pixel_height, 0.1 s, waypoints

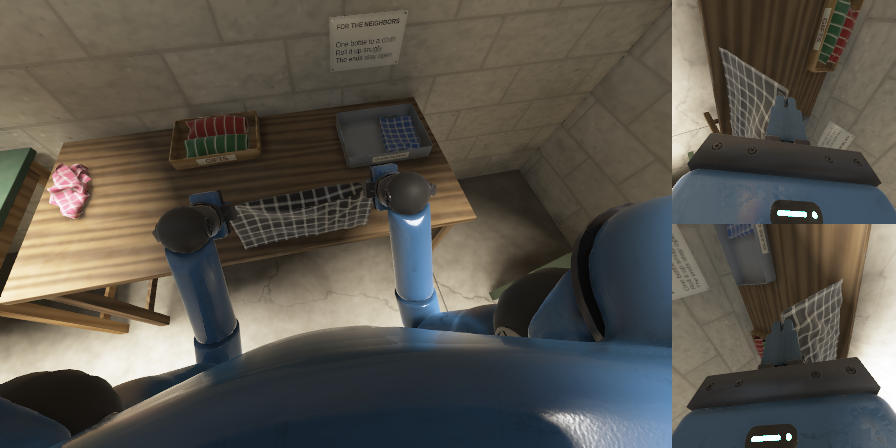R 94 541 413, -13 74 66, 15 67 -73, 3. L -270 540 341, -13 75 65, -14 -67 73, 3. Base. Camera 836, 0 88 48, 100 0 0

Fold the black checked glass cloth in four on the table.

R371183295500500500501 L223207295500500500501 B481425499
